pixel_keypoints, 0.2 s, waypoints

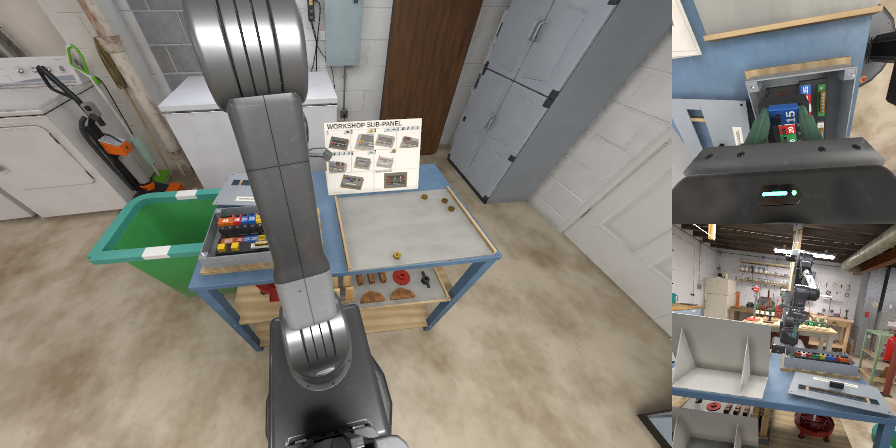R -110 -102 755, 0 68 74, 8 73 -67, 39. Camera 667, 0 -67 -74

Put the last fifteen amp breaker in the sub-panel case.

R460415524465456504464462539
